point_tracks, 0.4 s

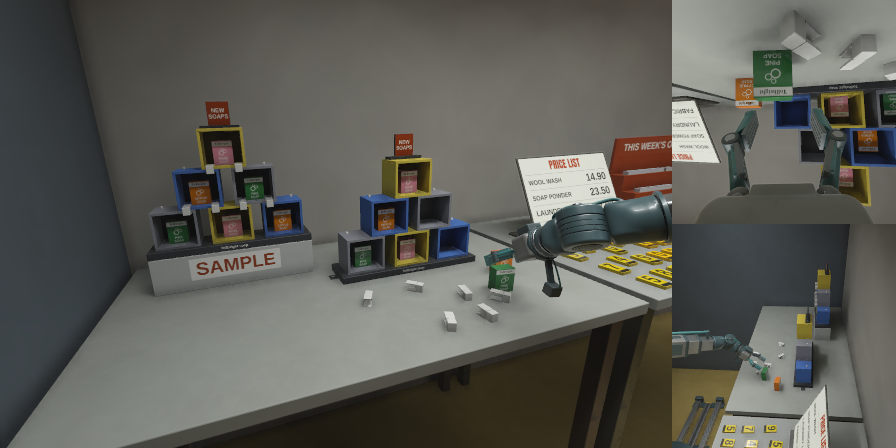R 408 84 771, -11 33 94, -99 8 -14, 67. Base. Camera 400, -4 -96 -27
0: (538.0, 244.2, 0.659)
1: (519.4, 255.8, 0.778)
2: (486.6, 259.4, 0.765)
base: (0.000, 0.000, 0.000)

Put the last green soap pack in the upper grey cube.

0: (545.9, 248.7, 0.652)
1: (526.9, 259.9, 0.770)
2: (493.5, 263.3, 0.759)
